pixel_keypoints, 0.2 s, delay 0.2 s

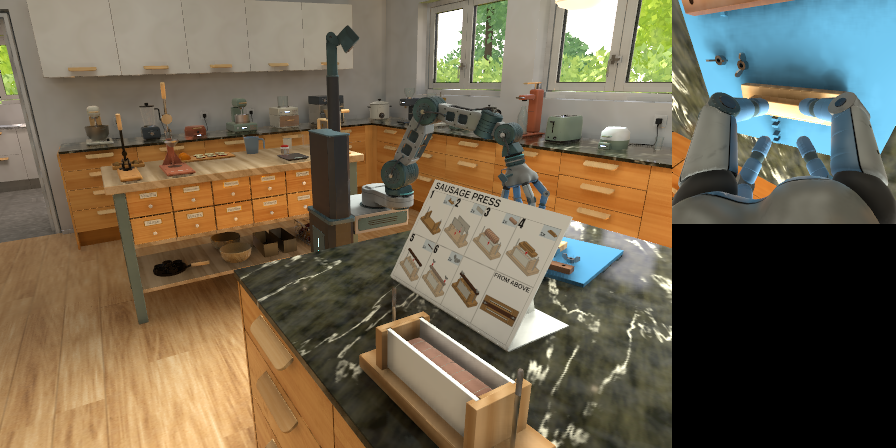R 618 -36 1446, 26 96 7, 8 -9 99, 61, tips 0 -40 158, 40 0 157, 0 40 157, -40 0 158. Base. Camera 553, -3 -95 -32

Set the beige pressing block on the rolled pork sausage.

R685431493696488495686484501i500500500m500500500r500500500 B500500500
